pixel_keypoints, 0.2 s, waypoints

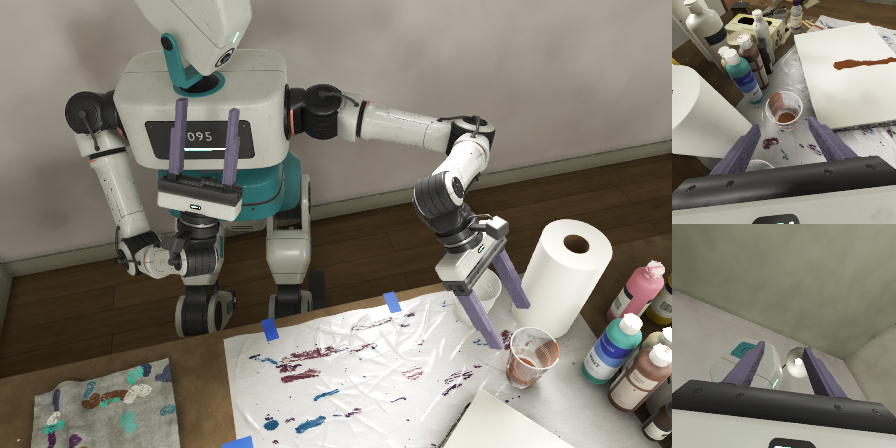R -198 -173 812, 18 -90 -40, 98 20 -1, 70. L 290 164 886, 51 81 29, -62 58 -53, 89. Camera 1652, -1 -68 -74

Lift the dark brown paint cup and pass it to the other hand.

R385452507365341485424364497 L639560500
